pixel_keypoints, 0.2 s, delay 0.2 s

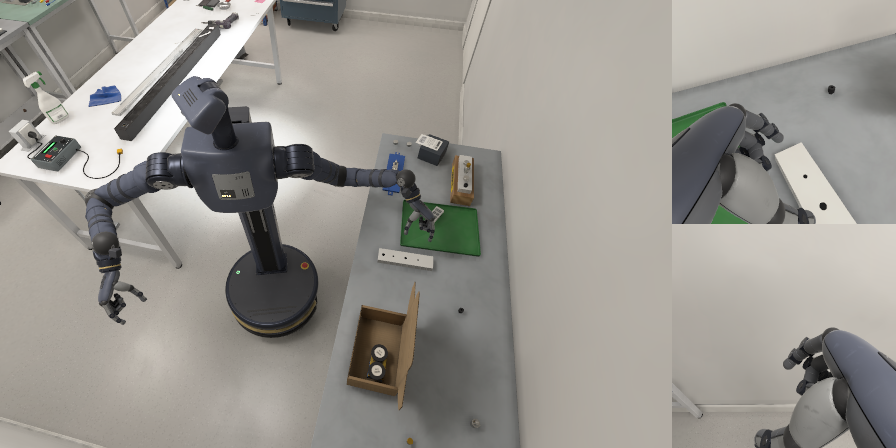R -640 269 1129, 56 70 44, -48 71 -52, 47, tips 15 4 124, 15 89 126, 6 43 75, -10 40 66, -21 39 60. L 318 43 1387, -19 91 36, -94 -28 20, 53, tips 15 0 125, 15 -93 126, 6 -43 74, -10 -41 66, -22 -39 59. Base. Camera 2126, 1 -59 -81

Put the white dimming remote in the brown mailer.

R264590500t500500500i500500500m500500500r500500500l501500500 L600447538582485538600493538t499501500i500500500m500500500r500500499l500500500 B500500500
